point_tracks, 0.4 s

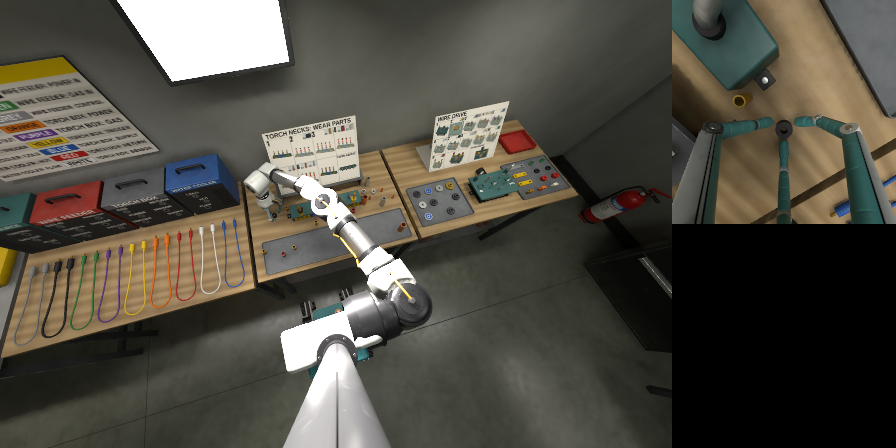R -327 -50 1185, 0 40 92, -79 56 -25, 37, tips 0 -25 199, 21 13 199, -21 12 200. Base. Camera 1081, 0 -40 -92
0: (266.9, 202.6, 1.075)
1: (277.8, 210.7, 1.192)
2: (268.5, 216.5, 1.178)
3: (0.000, -0.025, 0.199)
4: (0.021, 0.013, 0.199)
5: (-0.021, 0.012, 0.200)
base: (0.000, 0.000, 0.000)

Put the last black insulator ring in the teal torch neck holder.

0: (267.0, 202.8, 1.077)
1: (276.8, 211.5, 1.192)
2: (269.7, 216.0, 1.182)
3: (0.000, -0.019, 0.199)
4: (0.015, 0.009, 0.199)
5: (-0.015, 0.009, 0.200)
